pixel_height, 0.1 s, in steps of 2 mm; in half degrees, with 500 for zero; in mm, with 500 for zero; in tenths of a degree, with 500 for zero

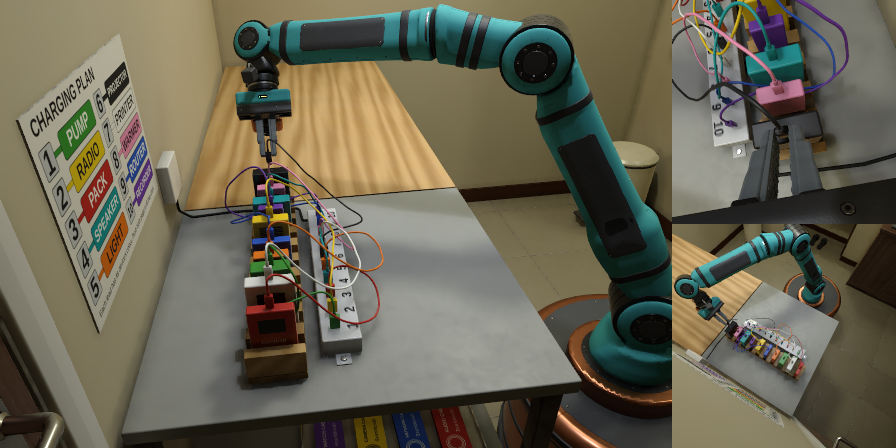R -158 434 994, 6 81 -58, -99 0 -11, 11. Base. Camera 1399, -2 53 85, 100 4 0

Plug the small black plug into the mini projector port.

R267152482500500500489 B500500500
